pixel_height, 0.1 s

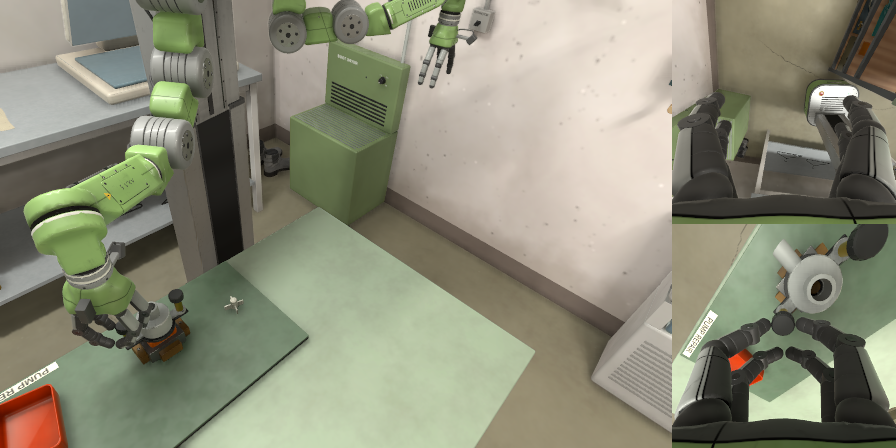R -321 623 403, 0 100 0, 100 0 3, 27, tips 18 -22 147, 18 21 147, -18 9 143, -18 -9 143. L 345 457 1258, 0 100 0, -52 0 -86, 126, tips 18 74 147, 18 -74 147, -18 -74 147, -18 74 147. Base. Camera 745, 5 65 75, 100 -8 0

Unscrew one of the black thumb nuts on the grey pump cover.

R113331121500559500505t500498500i500503500m500512503r500488503 L435074288500500500500 B500500500
